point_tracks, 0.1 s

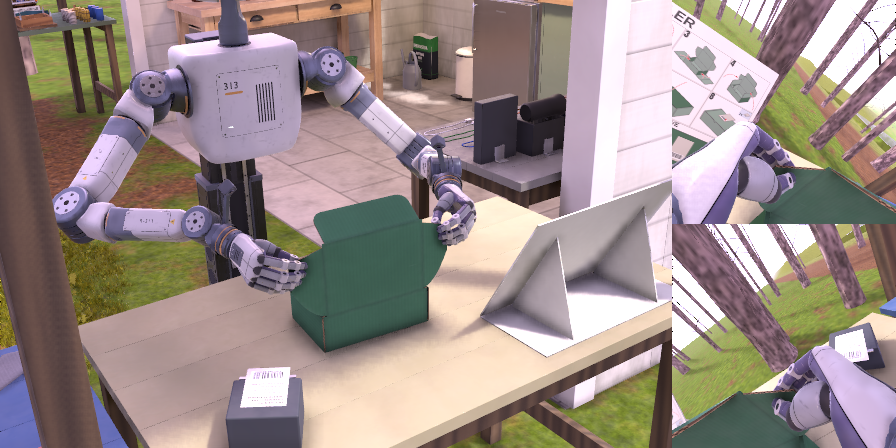R -68 81 1528, 96 24 13, 2 40 -92, 0, tips 15 37 123, 21 51 124, 4 52 125, -13 55 121, -28 59 110. L 211 10 1651, -57 61 -55, -78 -21 58, 0, tips 15 -39 124, 21 -52 124, 4 -53 126, -12 -56 122, -28 -56 109. Base. Camera 880, -5 -91 -40
0: (237.0, 250.7, 1.513)
1: (299.2, 263.3, 1.538)
2: (299.0, 268.1, 1.519)
3: (0.015, 0.037, 0.123)
4: (0.021, 0.051, 0.124)
5: (0.004, 0.052, 0.125)
6: (-0.013, 0.055, 0.121)
7: (-0.028, 0.059, 0.110)
10: (466.8, 193.3, 1.717)
11: (434.4, 227.1, 1.657)
12: (442.8, 229.1, 1.645)
13: (0.015, -0.039, 0.124)
14: (0.021, -0.052, 0.124)
15: (0.004, -0.053, 0.126)
16: (-0.012, -0.056, 0.122)
17: (-0.028, -0.056, 0.109)
base: (0.000, 0.000, 0.000)

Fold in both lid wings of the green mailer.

0: (239.8, 243.9, 1.543)
1: (300.8, 260.3, 1.549)
2: (298.9, 265.0, 1.531)
3: (0.015, 0.048, 0.120)
4: (0.020, 0.046, 0.122)
5: (0.005, 0.046, 0.122)
6: (-0.013, 0.054, 0.121)
7: (-0.028, 0.056, 0.108)
10: (453.1, 191.3, 1.732)
11: (428.0, 226.5, 1.661)
12: (437.1, 228.1, 1.652)
13: (0.016, -0.052, 0.120)
14: (0.020, -0.046, 0.122)
15: (0.004, -0.046, 0.123)
16: (-0.012, -0.055, 0.121)
17: (-0.027, -0.055, 0.109)
